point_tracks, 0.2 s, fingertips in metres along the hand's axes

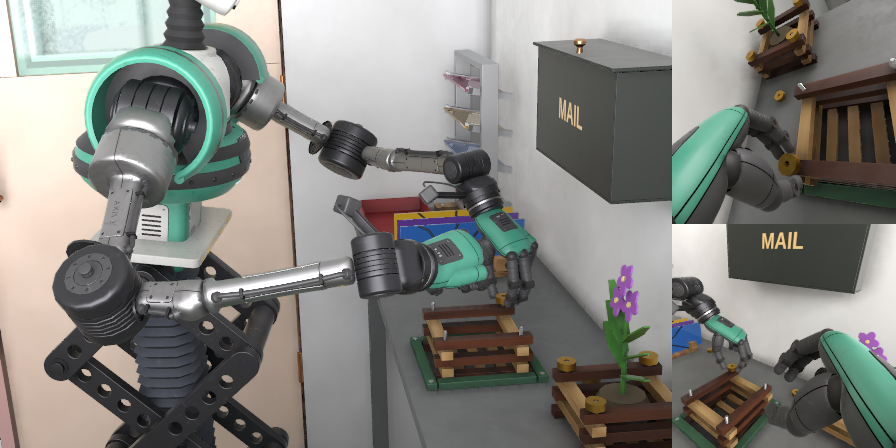R 156 73 1202, 15 47 87, 84 -52 13, 32, tips 15 23 125, 24 71 126, 6 70 125, -10 40 66, -22 39 59. L 274 116 1466, 4 95 30, -56 -23 79, 26, tips 16 -26 124, 24 -67 125, 7 -67 125, -10 -41 58, -21 -41 51. Base. Camera 641, -4 -96 -29
0: (446.6, 236.6, 1.098)
1: (434.6, 287.3, 1.199)
2: (466.7, 266.6, 1.206)
3 thumb: (0.015, 0.023, 0.125)
4 index: (0.024, 0.071, 0.126)
5 middle: (0.006, 0.070, 0.125)
6 ring: (-0.010, 0.040, 0.066)
7 little: (-0.022, 0.039, 0.059)
10: (503.1, 223.8, 1.430)
11: (492.0, 289.5, 1.484)
12: (512.1, 297.7, 1.447)
13 thumb: (0.016, -0.026, 0.124)
14 index: (0.024, -0.067, 0.125)
15 middle: (0.007, -0.067, 0.125)
16 ring: (-0.010, -0.041, 0.058)
17 little: (-0.021, -0.041, 0.051)
base: (0.000, 0.000, 0.000)

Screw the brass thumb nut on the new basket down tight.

0: (446.7, 236.8, 1.098)
1: (434.6, 287.5, 1.199)
2: (466.8, 266.7, 1.206)
6 ring: (-0.010, 0.040, 0.065)
7 little: (-0.021, 0.039, 0.059)
10: (503.4, 223.7, 1.428)
11: (488.5, 291.3, 1.476)
12: (516.3, 295.8, 1.453)
14 index: (0.024, -0.068, 0.125)
15 middle: (0.007, -0.069, 0.125)
16 ring: (-0.010, -0.040, 0.060)
17 little: (-0.021, -0.039, 0.053)
